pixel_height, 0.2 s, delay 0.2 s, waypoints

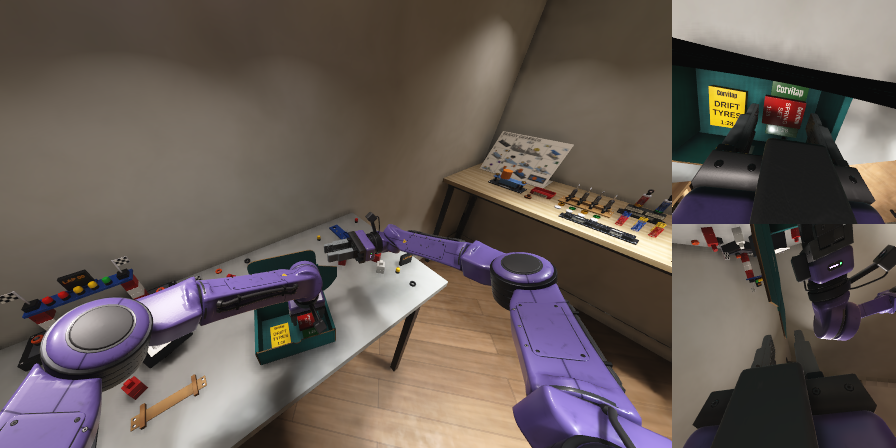R -18 448 479, -95 0 -30, 30 -2 -95, 30. L -87 629 392, -6 98 17, 95 0 31, 69. Base. Camera 683, 0 58 81, 100 0 0

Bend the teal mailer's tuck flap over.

R329252235500500500500 L301304117500501500465 B500500500
